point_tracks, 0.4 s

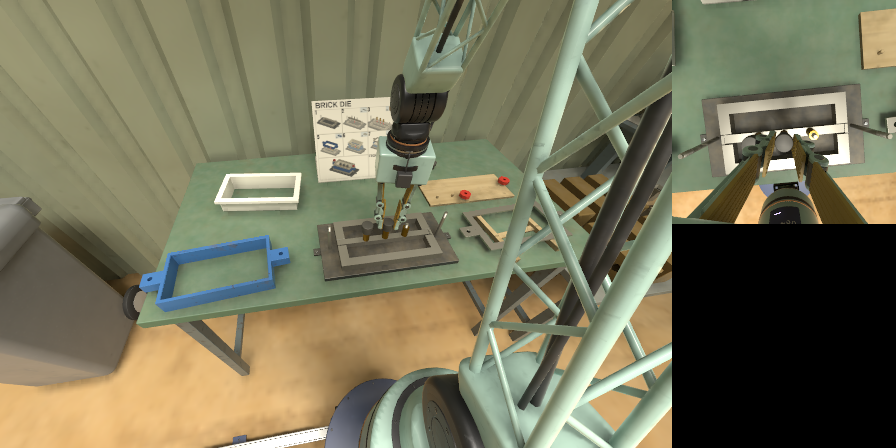R 153 -11 727, 0 67 74, 100 6 -5, 32. Base. Head -11 48. Camera 648, 0 -67 -74
0: (395.3, 187.0, 0.638)
1: (378.7, 218.5, 0.728)
2: (396.9, 219.6, 0.725)
base: (0.000, 0.000, 0.000)
head: (-0.193, 0.837)

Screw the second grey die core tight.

0: (395.1, 187.2, 0.638)
1: (381.9, 215.5, 0.737)
2: (393.7, 222.7, 0.718)
